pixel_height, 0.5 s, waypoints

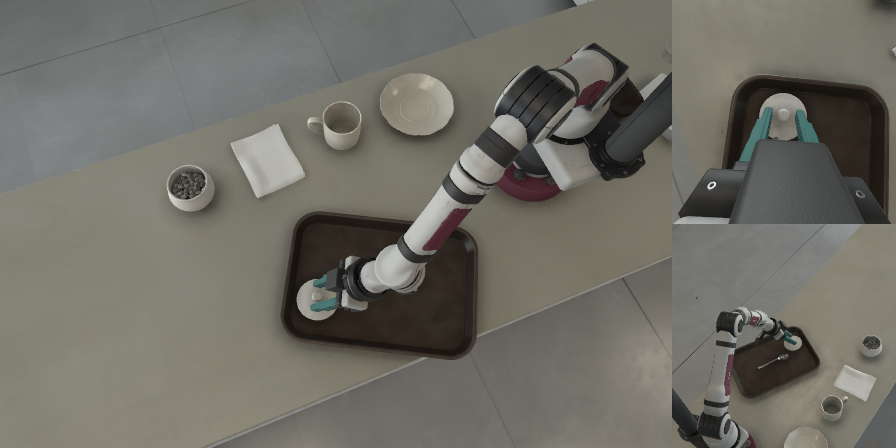R -30 922 225, -50 86 5, 10 0 100, 32. Camera 967, 0 93 37, 100 0 0

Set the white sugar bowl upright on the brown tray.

R291265098497495500500
